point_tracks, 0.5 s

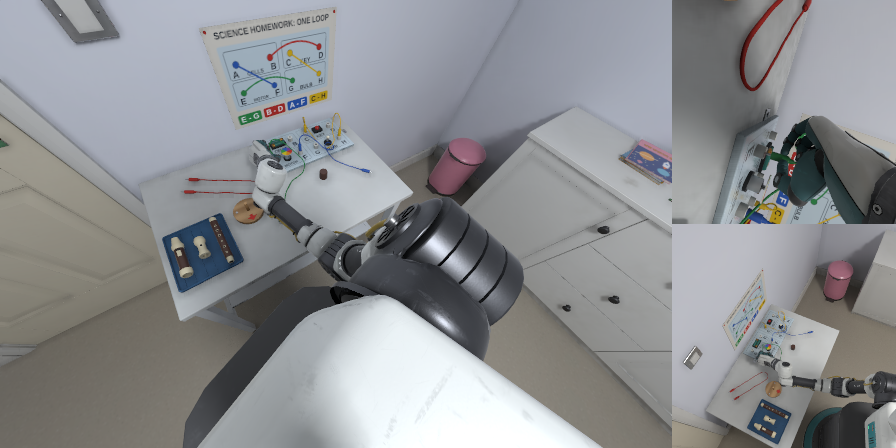R -228 -253 801, 27 -50 82, -94 -32 11, 1, tips 17 34 107, 20 55 109, 6 45 62, -10 43 56, -22 42 51. Base. Head -52 57. Camera 640, 7 -50 -87
0: (251.9, 161.8, 0.703)
1: (273.8, 153.2, 0.800)
2: (268.5, 151.5, 0.803)
3: (0.017, 0.034, 0.107)
4: (0.020, 0.055, 0.109)
5: (0.006, 0.045, 0.062)
6: (-0.010, 0.043, 0.056)
7: (-0.022, 0.042, 0.051)
base: (0.000, 0.000, 0.000)
head: (-0.906, 0.991)

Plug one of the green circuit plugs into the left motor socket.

0: (253.6, 164.5, 0.712)
1: (275.0, 155.7, 0.810)
2: (270.0, 154.2, 0.812)
3: (0.020, 0.047, 0.100)
4: (0.022, 0.041, 0.100)
5: (0.006, 0.045, 0.063)
6: (-0.011, 0.043, 0.056)
7: (-0.021, 0.041, 0.051)
head: (-0.903, 0.991)
